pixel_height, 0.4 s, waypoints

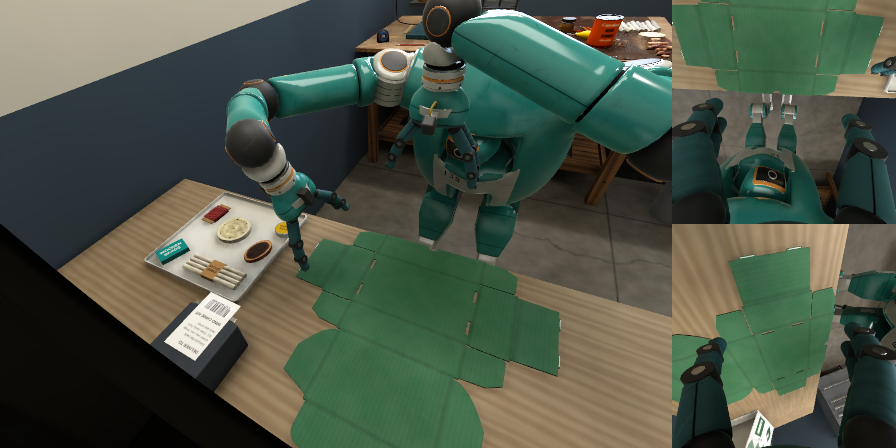R -64 443 461, 36 93 11, 50 -29 82, 126, tips 0 -75 146, 12 74 147, -12 74 147. L 143 330 491, 0 100 0, -89 0 46, 126, tips 0 75 145, 12 -74 147, -12 -74 147. Base. Camera 576, -6 67 74, 100 8 0

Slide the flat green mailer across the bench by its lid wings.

R328244140498489522500 L430168246
